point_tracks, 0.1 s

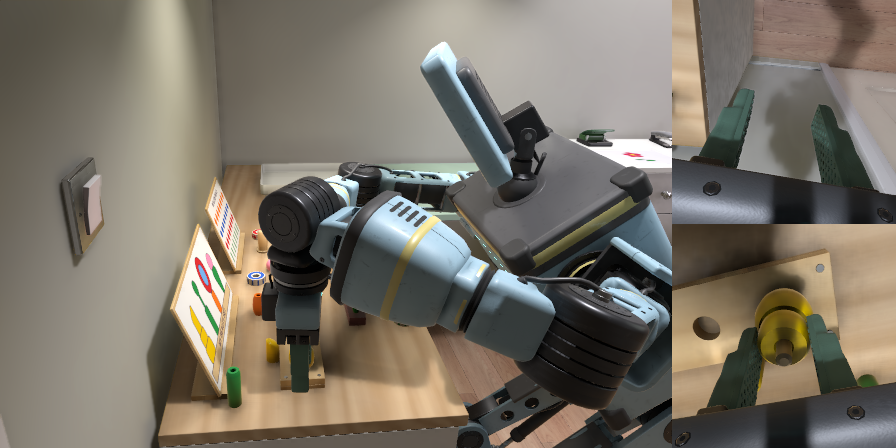R -63 216 974, -3 92 39, 11 39 -91, 34. L -43 180 665, -2 92 38, -1 38 -92, 44. Base. Camera 647, 2 -92 -39
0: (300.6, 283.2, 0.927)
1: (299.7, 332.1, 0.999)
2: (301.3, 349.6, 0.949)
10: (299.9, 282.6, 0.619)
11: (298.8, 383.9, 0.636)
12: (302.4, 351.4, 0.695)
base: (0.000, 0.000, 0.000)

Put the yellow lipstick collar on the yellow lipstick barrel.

0: (300.4, 284.9, 0.929)
1: (299.8, 335.3, 0.995)
2: (301.1, 349.3, 0.955)
10: (299.7, 282.7, 0.619)
11: (298.7, 384.1, 0.636)
12: (302.3, 351.5, 0.695)
